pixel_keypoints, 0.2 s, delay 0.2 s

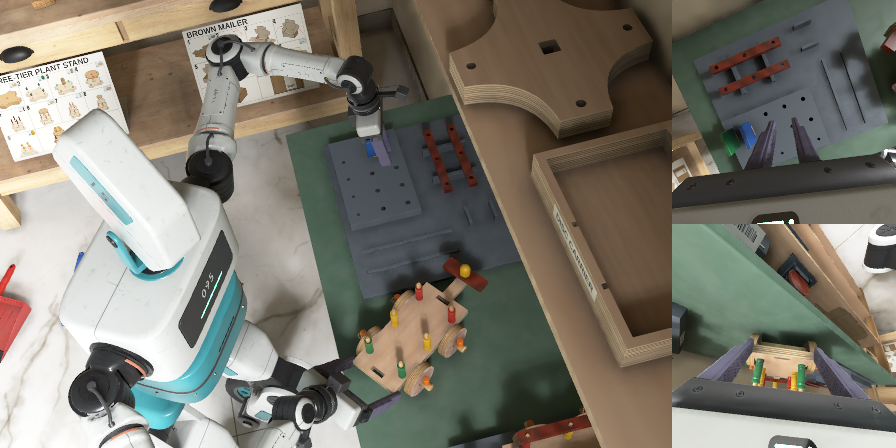R 72 315 1646, 57 -7 82, -73 -50 46, 110. L 113 -160 1868, 29 56 78, -3 82 -58, 30. Base. Camera 1587, -12 -57 -81

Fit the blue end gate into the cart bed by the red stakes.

R501752500557758501513705499 L528311534543371534539348534 B500500500
